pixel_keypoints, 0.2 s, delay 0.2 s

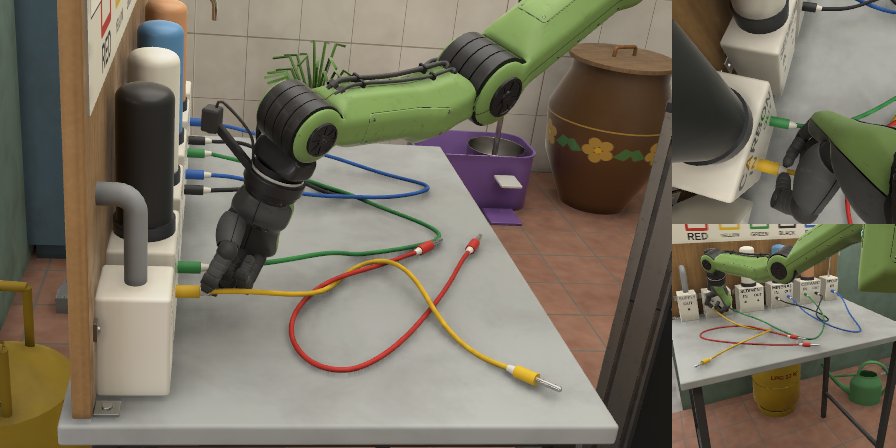R -141 81 985, -43 88 -21, -7 20 98, 3, tips 17 33 106, 19 58 106, 6 44 68, -10 41 62. Base. Camera 1317, 9 -91 -41

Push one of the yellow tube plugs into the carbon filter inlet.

R430431499383573494383578506t500493502i498514501m500499506r500500504 B500500500
